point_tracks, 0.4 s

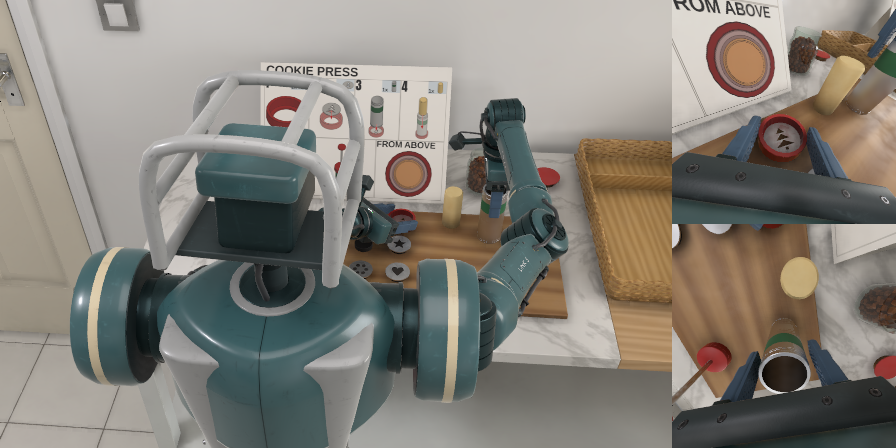R 322 -48 1552, 4 74 68, 10 -68 73, 62. L 139 -15 1638, 71 -8 70, 64 51 -58, 60. Base. Camera 1133, -2 -74 -68
0: (498.7, 152.6, 1.471)
1: (493.6, 212.8, 1.522)
2: (491.5, 186.7, 1.582)
10: (361.4, 220.4, 1.553)
11: (412.2, 225.5, 1.614)
12: (386.7, 206.8, 1.661)
base: (0.000, 0.000, 0.000)

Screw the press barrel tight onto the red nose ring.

0: (498.6, 152.3, 1.471)
1: (493.3, 208.7, 1.530)
2: (491.8, 190.1, 1.573)
10: (361.5, 220.7, 1.553)
11: (410.4, 224.5, 1.618)
12: (388.5, 208.4, 1.658)
